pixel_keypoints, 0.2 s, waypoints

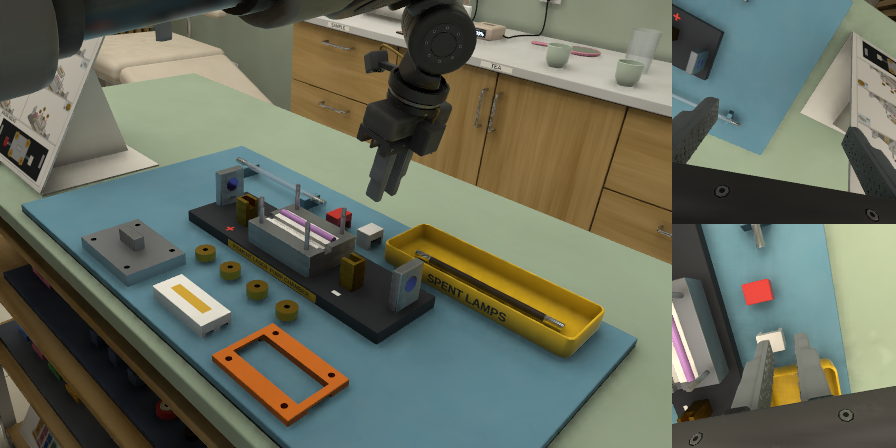R 61 -47 765, -23 77 60, 70 -30 65, 20. L -270 -261 778, -7 88 48, -87 -29 40, 110. Camera 1258, 7 -88 -48

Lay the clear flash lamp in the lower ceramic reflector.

R547312535504428541524417540 L284097500
